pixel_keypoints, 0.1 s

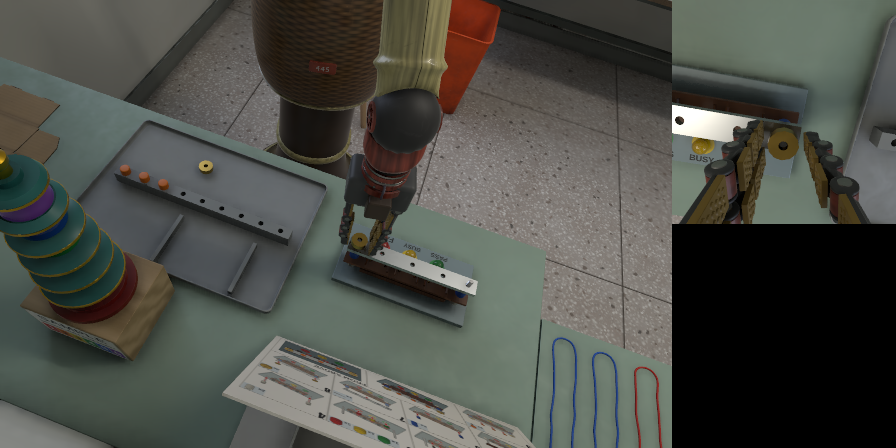R 42 21 742, -13 52 85, -99 -16 -6, 36. Base. Camera 743, 13 -52 -84

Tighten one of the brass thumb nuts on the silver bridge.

R538456500539511509508524491 B500500500
